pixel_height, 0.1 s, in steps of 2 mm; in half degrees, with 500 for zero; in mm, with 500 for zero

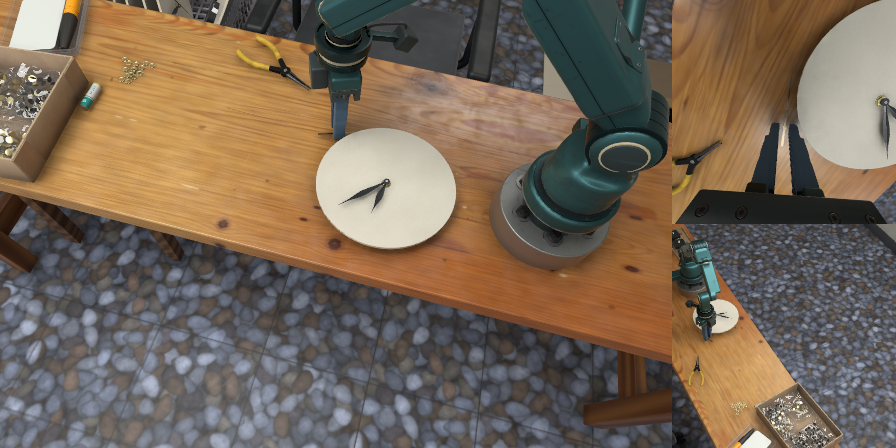R 24 553 451, 0 100 0, 14 0 -99, 12. Camera 1293, 3 89 46, 100 -4 0

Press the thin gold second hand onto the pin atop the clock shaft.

R337128367500503500500
